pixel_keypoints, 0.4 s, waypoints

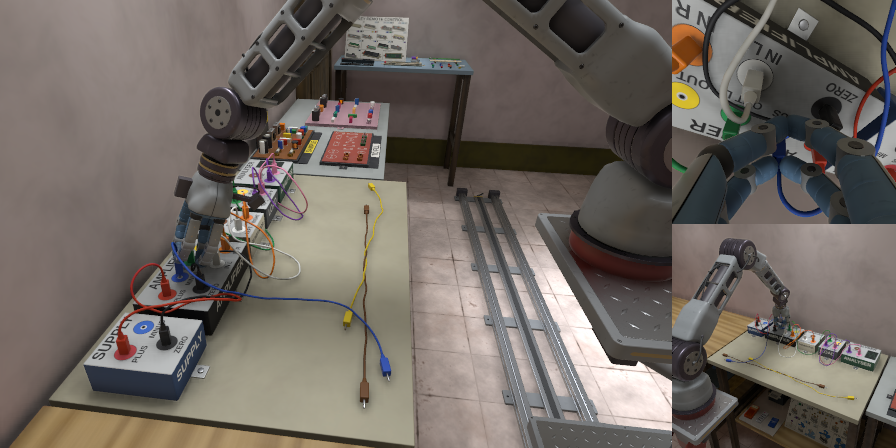R -247 54 746, -37 88 31, 40 45 -80, 0, tips 18 -2 147, 18 7 148, -18 3 146, -18 -13 146. Base. Camera 514, 2 -87 -49

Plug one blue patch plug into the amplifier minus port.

R374457505354545507357556502t500534473i500451457m500455460r500547465 B500500500
